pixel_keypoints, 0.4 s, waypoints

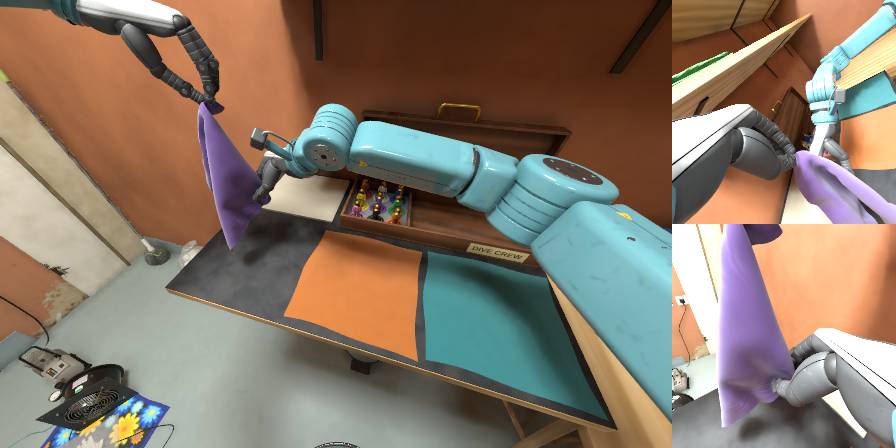R -162 -59 463, -59 69 42, -28 -66 70, 0, tips 16 41 122, 21 55 125, 4 57 124. L -204 -196 344, 30 64 71, -91 41 2, 0, tips 15 -43 122, 21 -55 125, 5 -53 123. Base. Head -3 43. Camera 427, 0 -73 -68

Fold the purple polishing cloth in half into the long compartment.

R454378450427459474427447483t501508497i499492497m500498499 L288155502358317509372306511t501494497i499507497m500500500 B500500500 E500499
